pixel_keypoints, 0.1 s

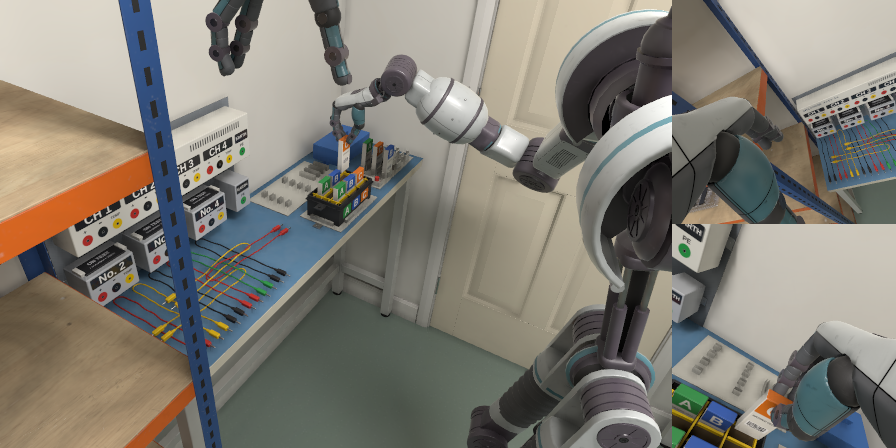R 27 -257 1467, -13 76 64, -83 -44 35, 11, tips 21 42 153, 31 72 155, 6 74 154. L -62 -197 617, -4 81 58, 96 19 -20, 119, tips 21 14 152, 30 -130 154, 6 -130 154. Base. Camera 1651, 4 -81 -58

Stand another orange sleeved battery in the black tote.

R514327513510384514505379511t502521493i499487495m501493497 L447117500t500500500m500500500 B500500500
